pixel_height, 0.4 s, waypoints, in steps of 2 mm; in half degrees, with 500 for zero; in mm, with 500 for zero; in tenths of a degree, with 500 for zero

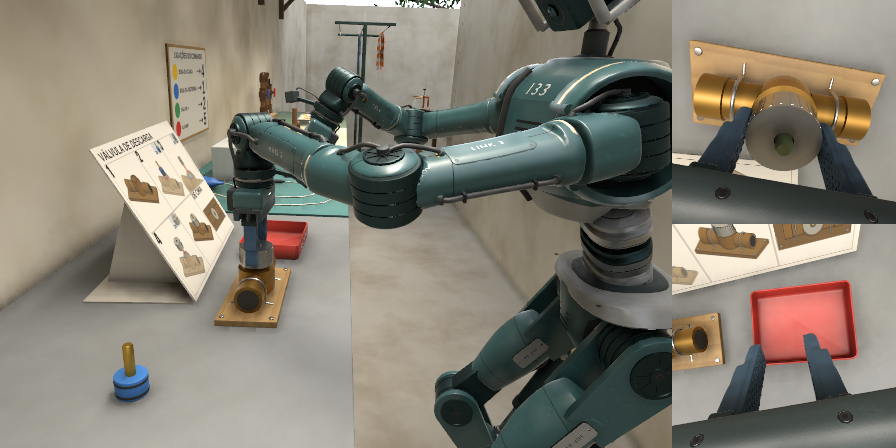R -82 221 1056, -48 87 -3, -5 0 100, 36. L -129 317 810, 1 100 0, -8 0 -100, 57. Base. Camera 1203, 1 31 95, 100 -3 0

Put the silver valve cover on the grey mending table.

R294170491 L255249445499401501490 B500500500
